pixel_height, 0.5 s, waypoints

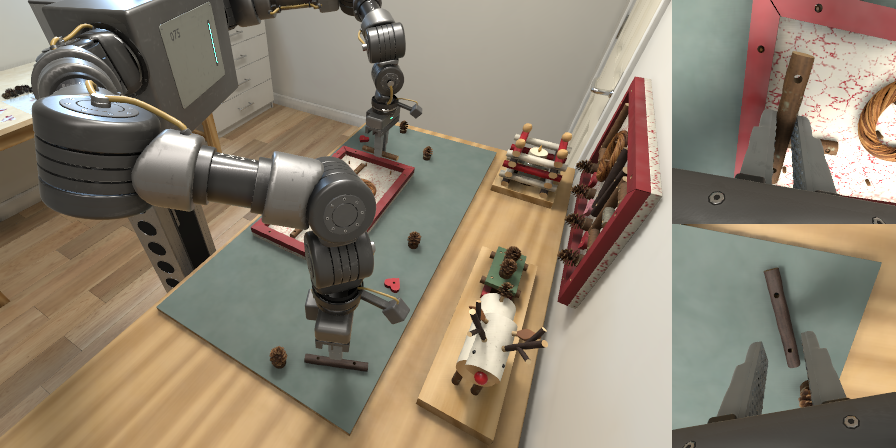R 3 538 304, 0 100 0, -14 0 -99, 29. L 126 543 901, 0 100 0, -55 0 -84, 14. Base. Camera 630, 0 68 74, 100 0 0

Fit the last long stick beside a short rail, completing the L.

R337340092500500500500 L378159059500497500486 B500500500
